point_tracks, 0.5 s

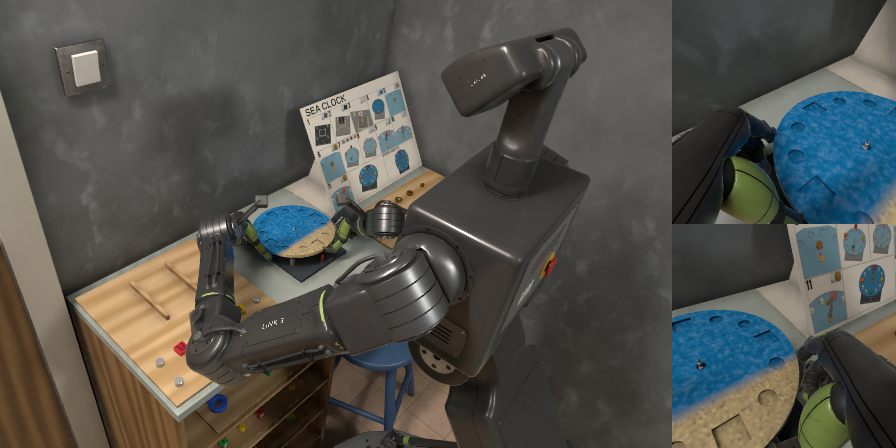R -19 35 1315, -62 58 52, 5 -64 77, 43, tips 15 7 118, 15 86 119, 6 44 75, -10 40 67, -22 39 60. L -183 41 1272, 44 50 75, 46 59 -66, 62, tips 14 6 125, 15 -99 126, 6 -44 74, -10 -41 66, -22 -39 59. Base. Camera 864, 9 -79 -61
0: (358.7, 208.0, 1.253)
1: (326.6, 245.7, 1.291)
2: (328.2, 229.0, 1.340)
3: (0.015, 0.007, 0.118)
4: (0.015, 0.086, 0.119)
5: (0.006, 0.044, 0.075)
6: (-0.010, 0.040, 0.067)
7: (-0.022, 0.039, 0.060)
10: (228.6, 214.6, 1.182)
11: (264.5, 251.2, 1.245)
12: (251.9, 229.9, 1.299)
13: (0.014, 0.006, 0.125)
14: (0.015, -0.099, 0.126)
15: (0.006, -0.044, 0.074)
16: (-0.010, -0.041, 0.066)
17: (-0.022, -0.039, 0.059)
base: (0.000, 0.000, 0.000)

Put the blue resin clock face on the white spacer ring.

0: (357.9, 210.5, 1.256)
1: (326.1, 248.1, 1.295)
2: (327.6, 231.5, 1.343)
4: (0.017, 0.084, 0.119)
5: (0.006, 0.044, 0.074)
7: (-0.021, 0.039, 0.060)
10: (229.5, 217.1, 1.187)
11: (264.8, 252.9, 1.251)
12: (253.1, 232.7, 1.303)
13: (0.017, 0.004, 0.125)
14: (0.016, -0.094, 0.127)
16: (-0.010, -0.041, 0.065)
17: (-0.021, -0.039, 0.059)
